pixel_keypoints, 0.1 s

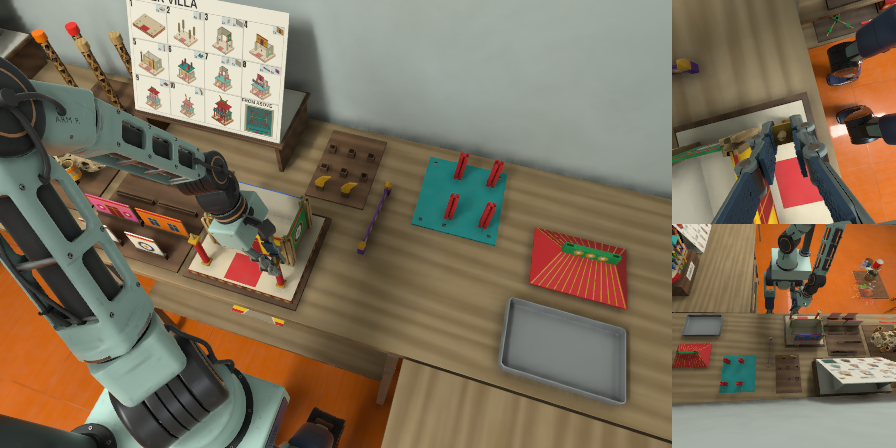R -129 80 933, 31 58 75, -32 81 -49, 18. Base. Camera 1745, -3 -53 -85

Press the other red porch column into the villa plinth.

R412512511440553505436566515 B500500500
